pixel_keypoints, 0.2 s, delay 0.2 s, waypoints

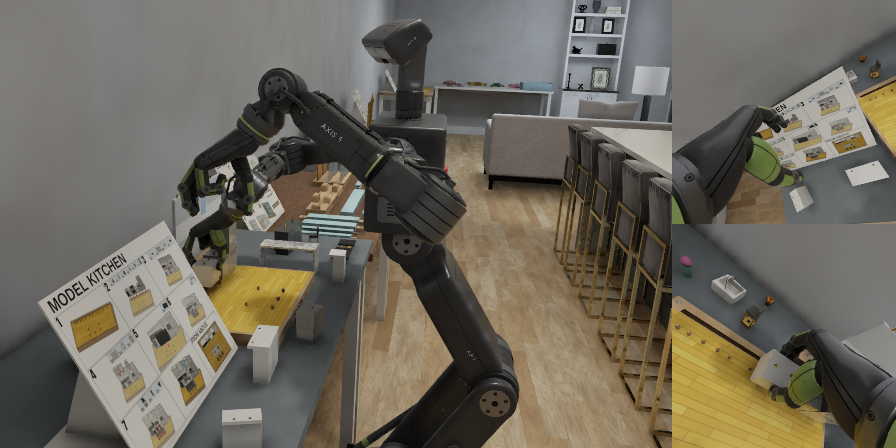R -311 96 1554, -4 96 28, -99 -8 13, 45, tips 15 16 124, 24 75 125, 6 75 125, -10 43 56, -22 42 51. L -193 -28 1084, -3 96 27, 100 2 2, 73, tips 15 -3 125, 24 -91 126, 7 -91 125, -10 -40 66, -22 -39 60. Base. Camera 598, 4 -96 -28

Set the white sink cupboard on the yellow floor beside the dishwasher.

R372488503382561505362557503t501522496i499489498m500489497r500499501l500500500 L384367500414475500356472500t500500500i500500500m499499500r500500500l500500500 B499500500
